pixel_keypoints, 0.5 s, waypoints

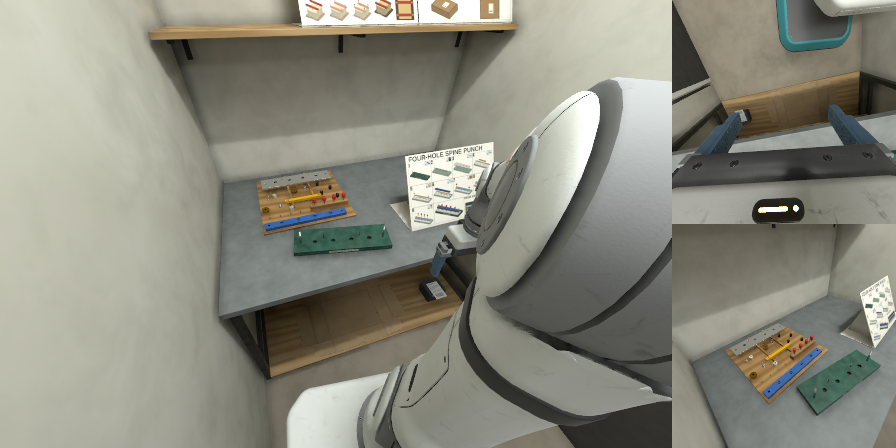R 289 100 568, 0 74 67, -98 12 -13, 110. Base. Camera 692, 0 -74 -67

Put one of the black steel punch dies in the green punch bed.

R640506503646556503595567503 B579503520
